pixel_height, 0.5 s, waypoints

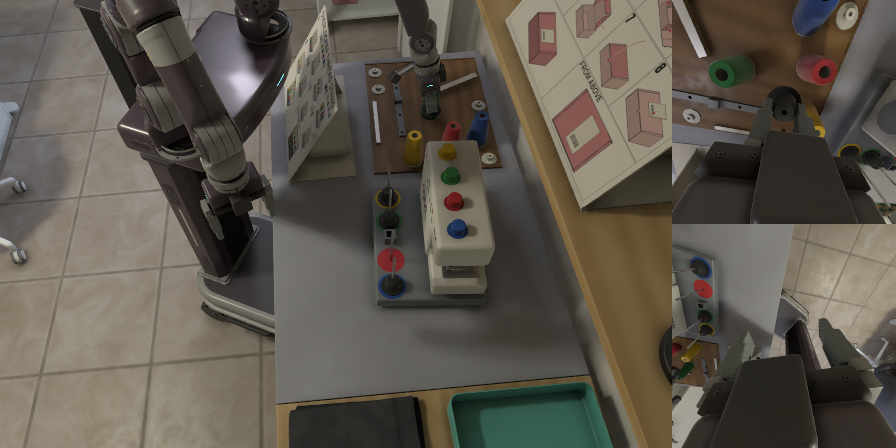R -214 849 578, 0 100 0, -89 0 -45, 94. L 206 1078 1101, 17 99 0, 8 -2 -100, 32. Base. Camera 1226, -4 83 55, 100 5 0

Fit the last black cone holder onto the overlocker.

R243219377500500500500 L394125220502513502496 B500500500
